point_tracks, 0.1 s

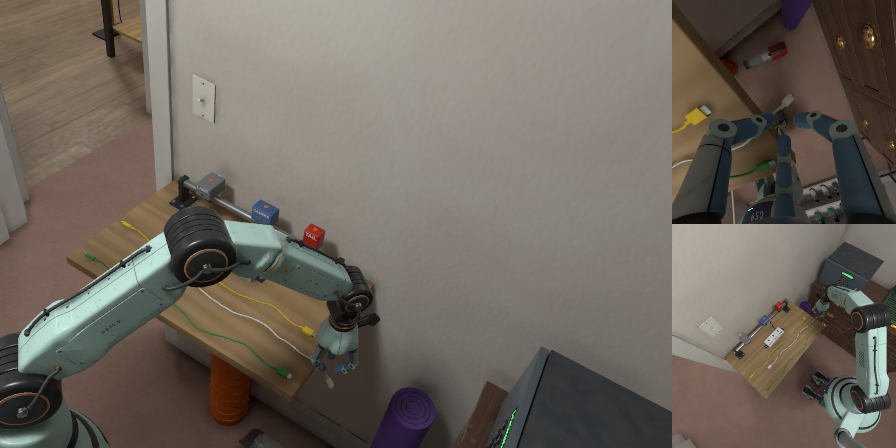R -10 317 1320, -16 74 66, -1 67 -75, 25, tips 0 -20 146, 18 11 146, -18 10 146. Base. Camera 1150, 16 -72 -67
0: (339.0, 329.2, 1.240)
1: (330.6, 353.3, 1.336)
2: (330.3, 369.9, 1.303)
3: (0.000, -0.020, 0.146)
4: (0.018, 0.011, 0.146)
5: (-0.018, 0.010, 0.146)
base: (0.000, 0.000, 0.000)

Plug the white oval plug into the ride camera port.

0: (338.9, 330.8, 1.245)
1: (330.6, 354.6, 1.341)
2: (330.3, 371.3, 1.307)
5: (-0.018, 0.011, 0.147)
